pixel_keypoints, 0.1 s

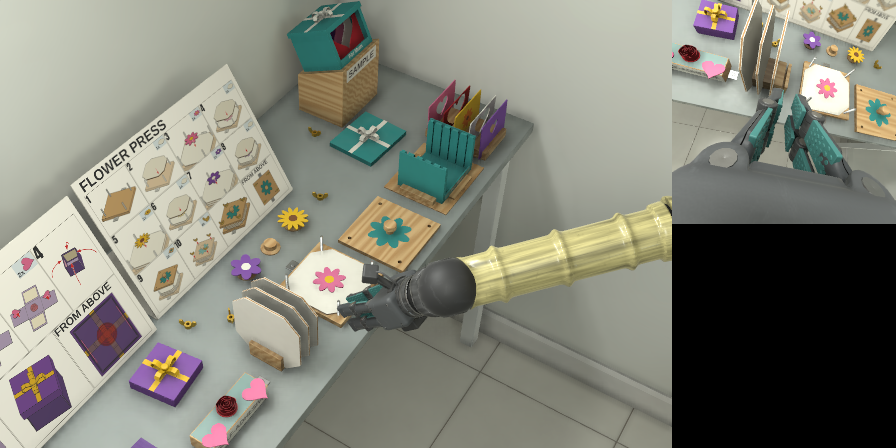R 35 145 1519, -55 23 80, 58 -58 56, 14. Base. Camera 2143, 0 -69 -72

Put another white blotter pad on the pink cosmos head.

R551617495501647494512626495 B500500486
